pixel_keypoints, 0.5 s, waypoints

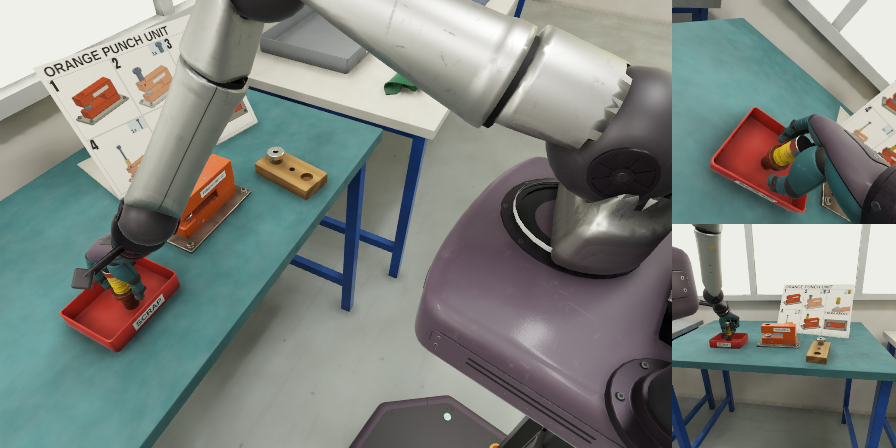R -368 108 752, -4 71 70, -90 -34 29, 51, tips 15 14 124, 24 79 126, 6 79 125, -10 40 64, -21 38 57. Camera 683, 2 -69 -72

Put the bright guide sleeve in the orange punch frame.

R249462417291556427260535427t500500500i500500500m500500500r500500502l500500502
